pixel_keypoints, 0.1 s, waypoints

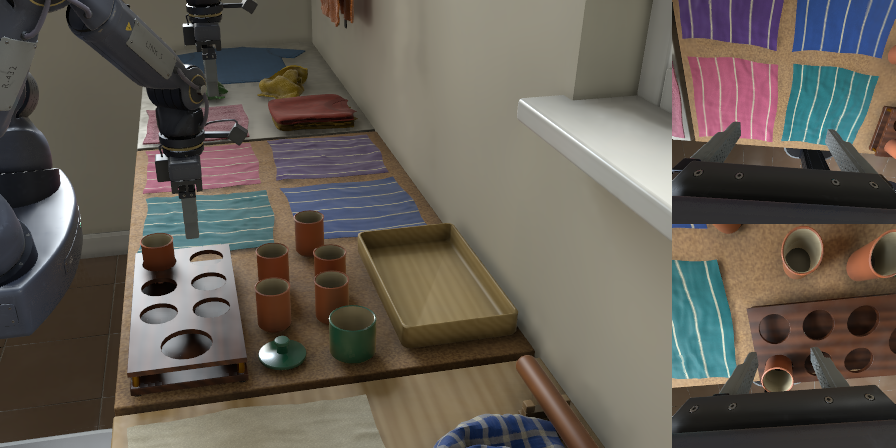R -235 -6 1243, 1 89 45, 19 44 -88, 68. L -248 -284 1524, 1 89 45, 19 44 -88, 110. Base. Camera 676, -1 -89 -45

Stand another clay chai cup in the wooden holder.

R368392499373478499375513499 L370195500 B500500500
